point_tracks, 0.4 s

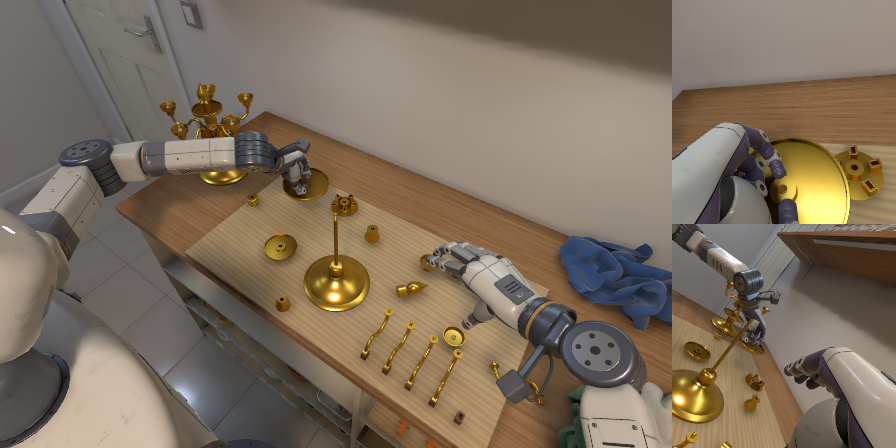R 186 107 594, -26 23 94, -43 -90 10, 96, tips 15 -12 123, 21 106 124, 4 106 125, -13 107 122, -28 104 102. L -75 -98 946, 37 65 66, -10 74 -67, 10, tips 17 -30 107, 20 -64 108, 6 -44 65, -9 -41 58, -20 -39 54. Base. Camera 1603, -1 -67 -74
0: (500.8, 283.5, 0.481)
1: (467.0, 322.3, 0.588)
2: (433.6, 256.7, 0.600)
3: (0.015, -0.012, 0.123)
4: (0.021, 0.106, 0.124)
5: (0.004, 0.106, 0.125)
6: (-0.013, 0.107, 0.122)
7: (-0.028, 0.104, 0.102)
10: (284.3, 148.0, 0.866)
11: (304.8, 188.7, 0.936)
12: (306.6, 181.0, 0.955)
13: (0.017, -0.030, 0.107)
14: (0.020, -0.064, 0.108)
15: (0.006, -0.044, 0.065)
16: (-0.009, -0.041, 0.058)
17: (-0.020, -0.039, 0.054)
base: (0.000, 0.000, 0.000)

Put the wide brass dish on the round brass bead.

0: (500.8, 283.9, 0.481)
1: (467.1, 322.5, 0.588)
2: (433.7, 256.9, 0.599)
10: (290.0, 142.5, 0.764)
11: (312.8, 187.2, 0.836)
12: (314.0, 181.4, 0.850)
13: (0.019, -0.050, 0.096)
14: (0.021, -0.045, 0.095)
16: (-0.009, -0.041, 0.057)
17: (-0.020, -0.038, 0.054)
